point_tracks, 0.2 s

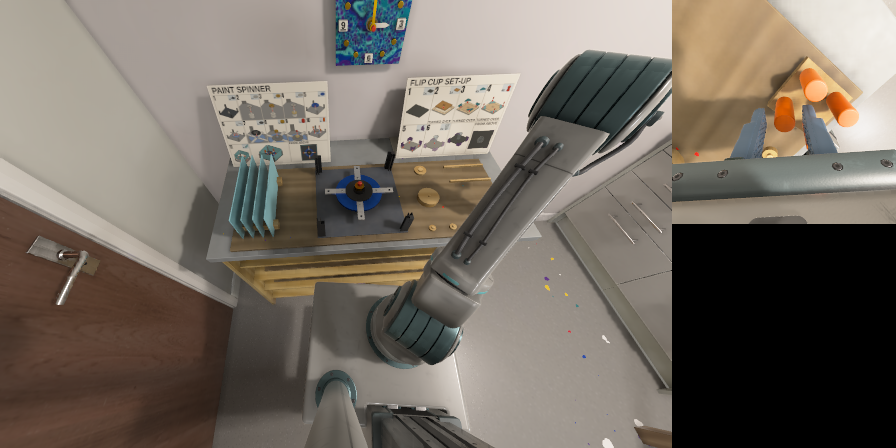R 535 -57 730, 0 51 86, 75 57 -34, 37. Base. Camera 660, 0 -51 -86
0: (526.2, 180.6, 0.627)
1: (490.5, 200.9, 0.740)
2: (507.9, 210.3, 0.720)
base: (0.000, 0.000, 0.000)

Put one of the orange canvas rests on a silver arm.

0: (522.7, 183.9, 0.637)
1: (488.3, 203.1, 0.750)
2: (505.3, 212.5, 0.731)
